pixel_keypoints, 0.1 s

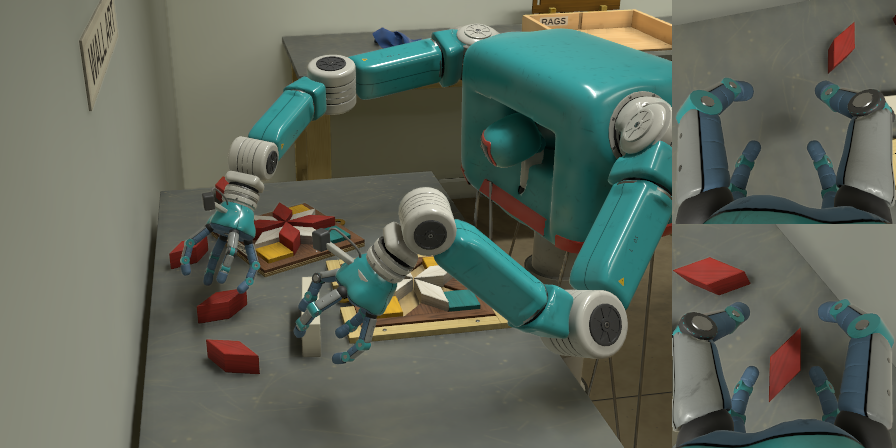R -200 89 1445, -28 94 -20, -36 9 93, 82, tips 0 -48 123, 48 0 123, 0 47 123, -47 0 123. L -18 144 1181, -62 69 37, -51 -71 48, 75, tips 0 45 123, 44 0 123, 0 -44 123, -44 0 123. Base. Camera 759, -2 -91 -42

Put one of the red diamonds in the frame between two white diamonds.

R401480501386580499372583502t500500500i500500500m500500500r500500500 L542568500468615501505700499t500500500i500500500m500500500r500500500 B500500500
